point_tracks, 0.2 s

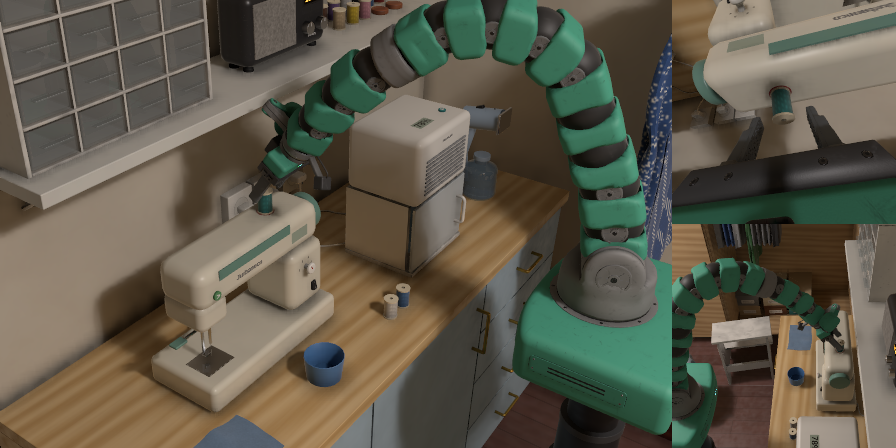R -131 -69 1522, -48 53 70, -56 43 -71, 60. Camera 1052, 1 -86 -51
0: (294.2, 149.6, 1.439)
1: (279.3, 178.9, 1.551)
2: (253.1, 195.5, 1.494)

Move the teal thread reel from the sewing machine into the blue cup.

0: (292.7, 153.1, 1.446)
1: (277.8, 181.9, 1.558)
2: (251.8, 198.5, 1.501)
